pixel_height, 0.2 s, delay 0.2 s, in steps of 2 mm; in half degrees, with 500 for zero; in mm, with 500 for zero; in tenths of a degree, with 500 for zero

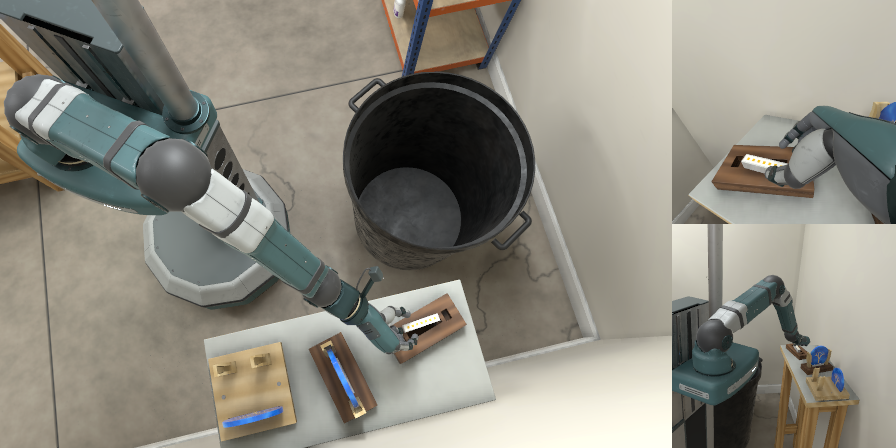R 148 1035 56, 67 71 20, 28 0 -96, 20, tips 15 22 125, 15 71 126, 6 44 74. Base. Camera 1994, -1 97 26, 100 1 0

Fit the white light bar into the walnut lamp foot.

R417324467499496503494t500504500i500496499m500500499
